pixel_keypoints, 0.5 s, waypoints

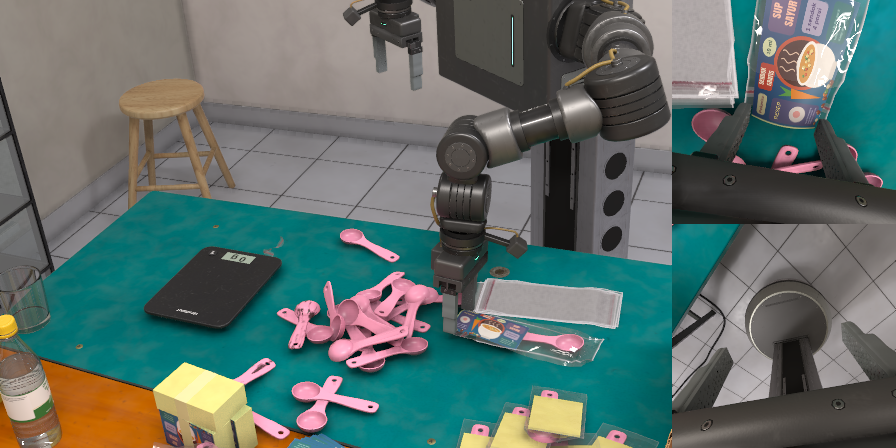R 120 -288 1901, 9 86 50, -50 -39 77, 110. L 196 143 1574, 2 89 45, -48 41 -78, 65. Camera 962, -9 -86 -50

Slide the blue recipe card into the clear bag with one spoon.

R557186500580290500543261500 L645539492631659491653619493
